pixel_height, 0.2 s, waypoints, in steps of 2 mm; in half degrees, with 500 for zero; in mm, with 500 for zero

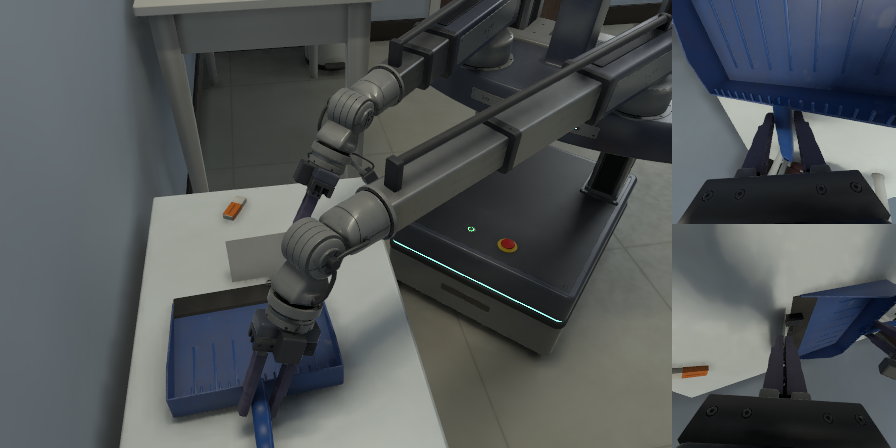R -75 658 655, -42 78 -46, 20 -42 -89, 1. L -103 676 359, -32 86 -40, 90 41 17, 28. Camera 1215, 0 69 73, 100 0 0

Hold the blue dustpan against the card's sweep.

R292243280498500500499 L258405270500500501494
